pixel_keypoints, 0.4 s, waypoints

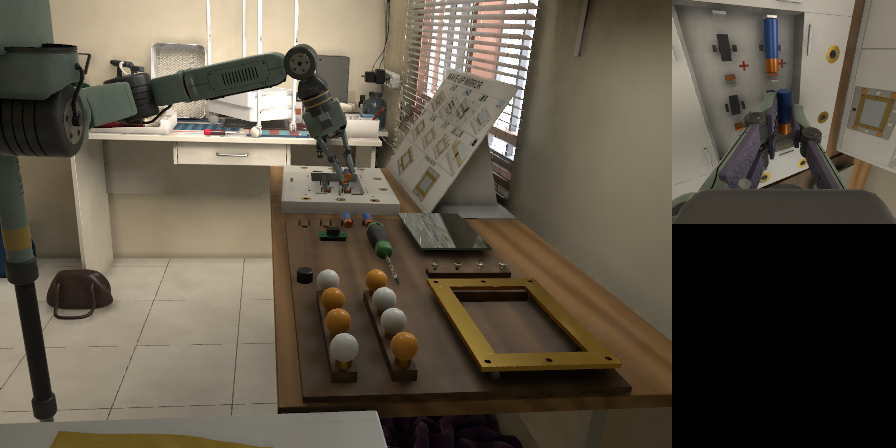R 19 -124 1269, 37 87 33, 93 -37 -6, 13. Base. Camera 366, 5 -94 -33

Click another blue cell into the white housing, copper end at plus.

R487346501504423501512417501 B500500500
